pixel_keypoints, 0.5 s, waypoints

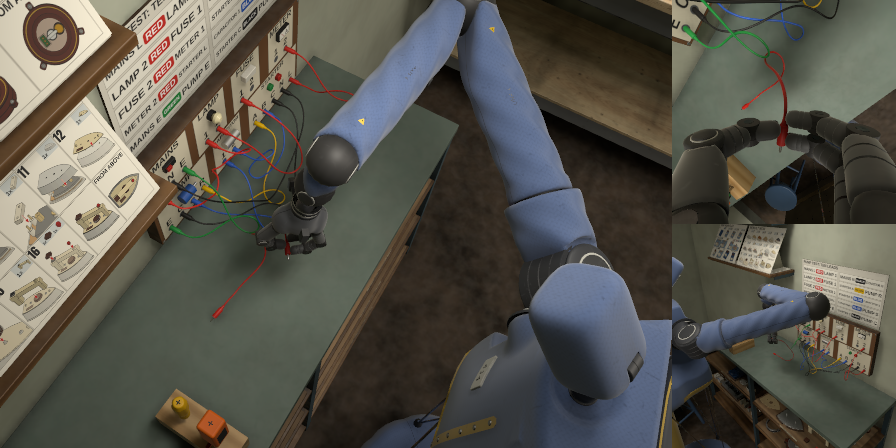R -107 47 1406, -26 45 86, 95 -5 32, 5, tips 0 -15 159, 15 11 160, -15 12 160. Base. Camera 1489, 7 -48 -87

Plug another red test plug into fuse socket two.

R491413484477457488484462482t500503499i500497499m500498499 B500500500
